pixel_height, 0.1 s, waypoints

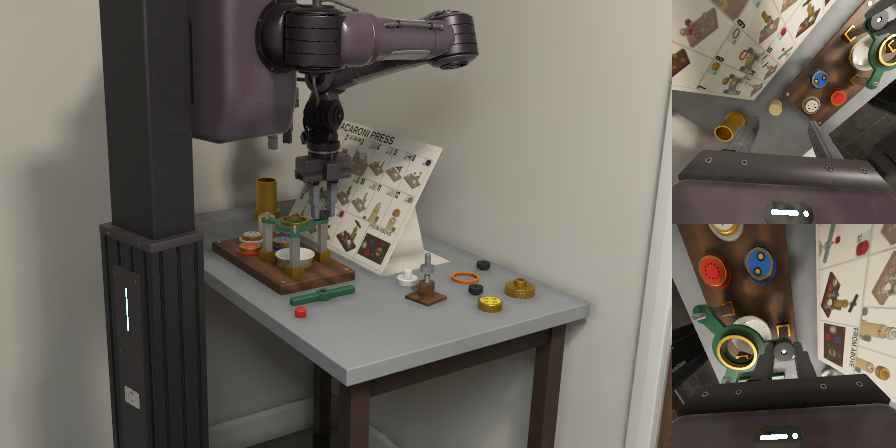R -20 499 1749, 1 100 0, 87 -1 50, 27. L -123 389 1953, 0 100 0, -36 0 -93, 70. Base. Camera 630, 0 29 96, 100 -2 0

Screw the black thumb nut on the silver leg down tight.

R322210131500501500511 L279140241500500500500 B500500500
